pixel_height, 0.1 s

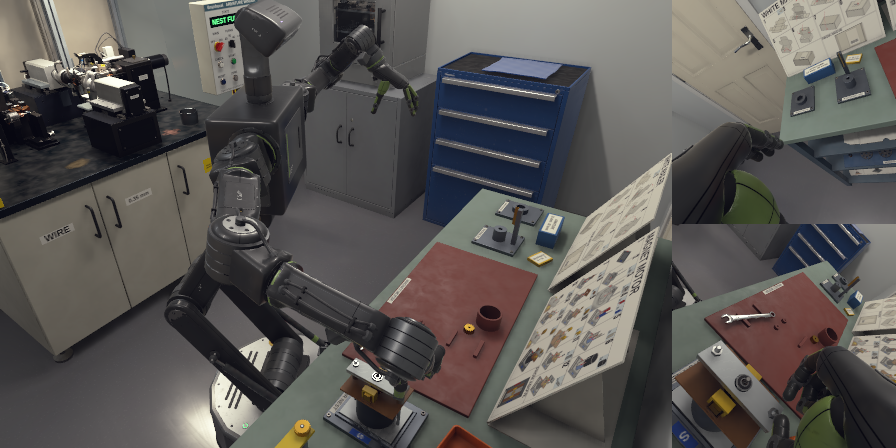R 105 648 525, 0 100 0, 35 0 94, 6, tips 17 32 107, 18 62 107, 6 43 74, -10 40 66, -22 39 59. L 166 469 1375, 0 100 0, -99 0 15, 96, tips 15 12 123, 21 -106 124, 4 -106 125, -13 -107 122, -28 -104 102. Base. Camera 775, -1 53 85, 100 1 0

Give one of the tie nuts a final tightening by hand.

R403384125500500500501t500500500i500500500m500500500r500500500l501500500 L393110306t500500500 B500500500
